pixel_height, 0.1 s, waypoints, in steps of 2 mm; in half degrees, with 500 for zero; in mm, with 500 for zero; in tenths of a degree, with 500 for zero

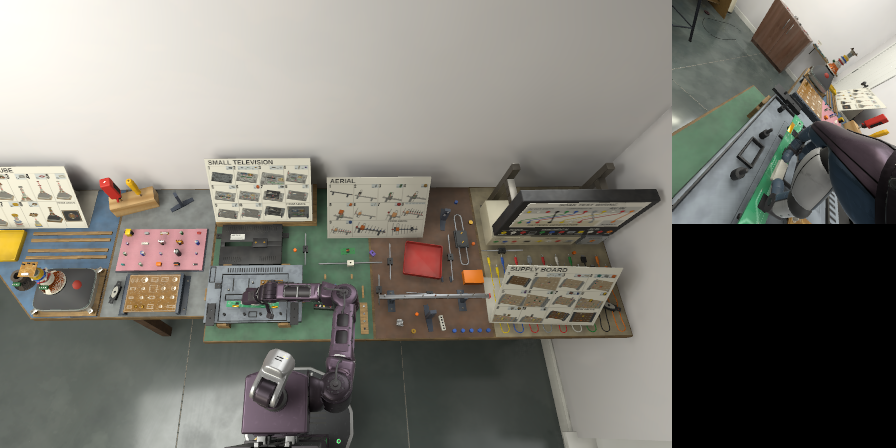R -299 1620 438, 2 99 11, -100 2 3, 14, tips 14 18 91, 15 52 92, 5 38 53, -9 36 47, -19 35 43. Base. Camera 2472, 1 90 43, 100 -1 0

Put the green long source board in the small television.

R253303424499500497486t499504497i501491496m500500500r501499500l500500500 B500500500
